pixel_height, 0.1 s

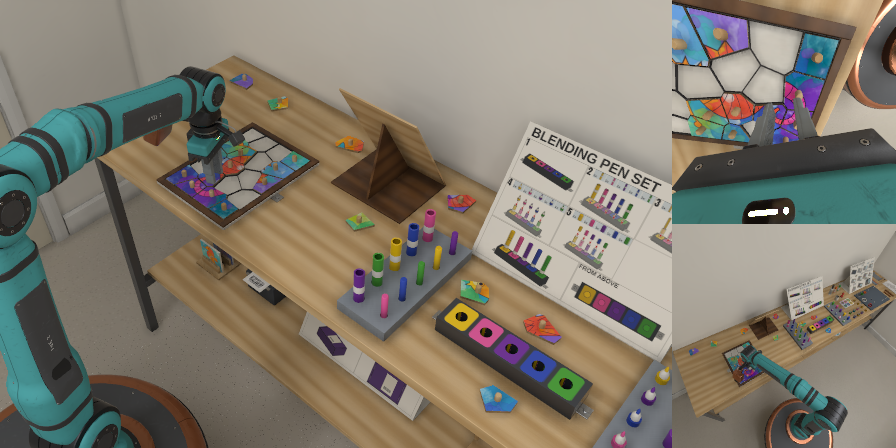R -283 1029 1233, 0 100 0, -33 0 -94, 27. Base. Camera 1092, 0 69 72, 100 1 0

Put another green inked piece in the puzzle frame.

R224153071500498500500 B500500500
